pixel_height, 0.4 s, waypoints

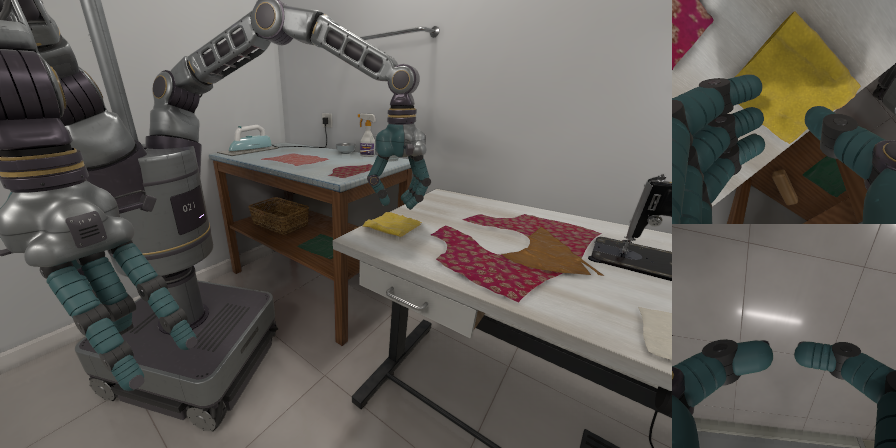R -377 333 382, 0 100 -1, 85 0 -52, 20, tips 0 -26 208, 37 164 206, 0 23 211, -37 164 206. L 194 313 938, 1 100 0, -100 1 -4, 44, tips 0 38 232, 37 -35 234, 0 -35 234, -37 -35 235. Camera 514, -1 39 92, 100 2 0

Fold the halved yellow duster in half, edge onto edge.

R105323181500500500499t500500500i500501500m500500500r500500500 L395202185500549500499t500499500i500500500m500500500r500500500
